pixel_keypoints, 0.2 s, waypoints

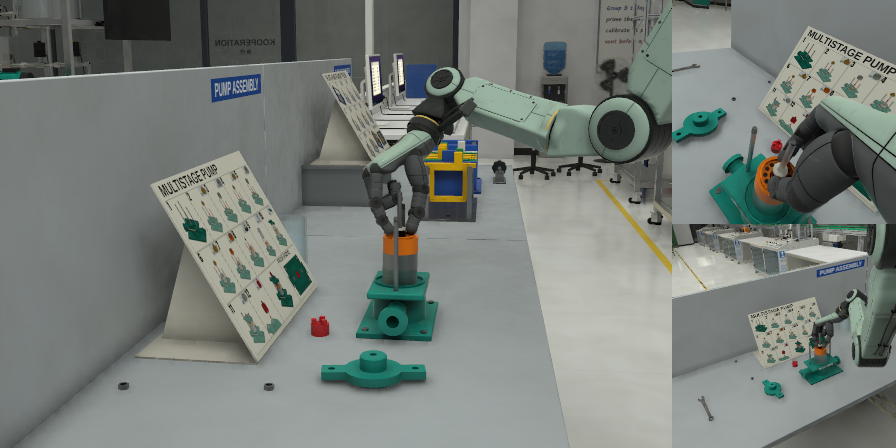R 105 1 1408, 10 99 -14, -97 6 -25, 9, tips 20 37 148, 21 76 149, 9 54 77, -13 51 69. Base. Camera 448, -1 -98 -20

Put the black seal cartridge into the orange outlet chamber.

R550369520568470521547472520t499494501i499505501m500500502r500499502 B500500500
